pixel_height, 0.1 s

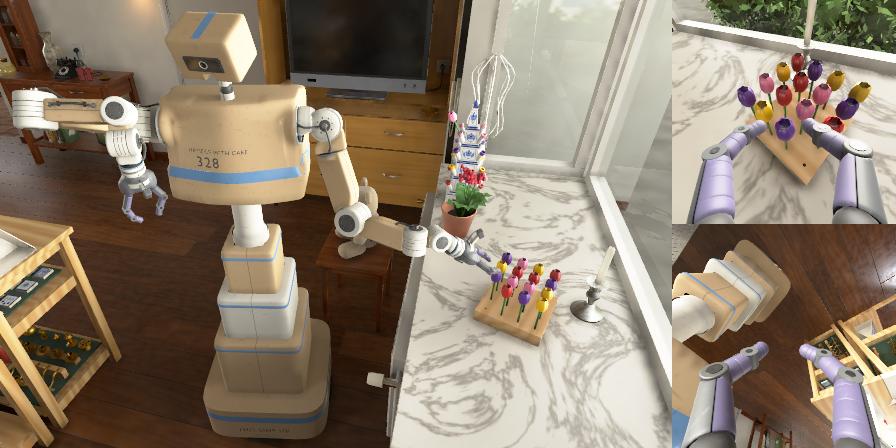R -538 675 1052, -5 99 15, -81 5 -58, 36, tips 0 -27 146, 0 26 147. L 471 917 1099, 82 55 14, 17 -1 -99, 42, tips 0 29 145, 0 -29 146. Base. Camera 1110, -1 56 83, 100 2 0

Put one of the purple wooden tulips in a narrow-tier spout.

R148214434500500500499t500499500i500500500 L492269170501501501501t500500500i500499500 B500500500
